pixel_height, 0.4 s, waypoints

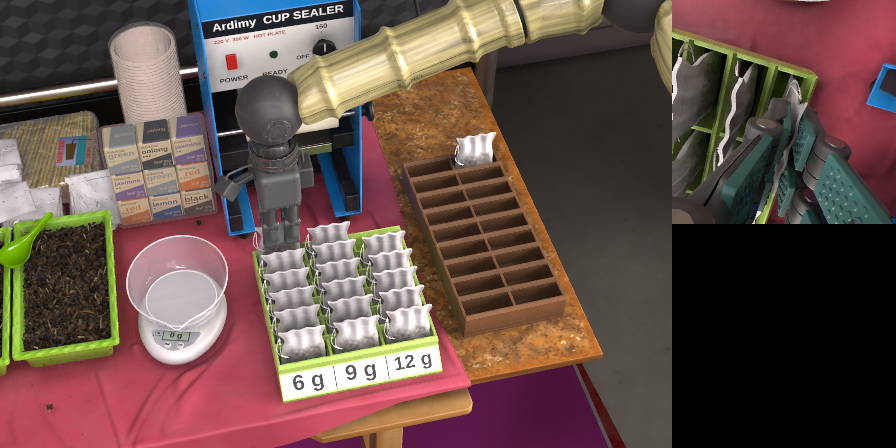R -104 1177 1043, 0 100 1, -21 -1 98, 5. Base. Camera 1274, -2 74 67, 100 2 0

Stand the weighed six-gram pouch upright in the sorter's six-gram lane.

R280237080500500500499 B500500500
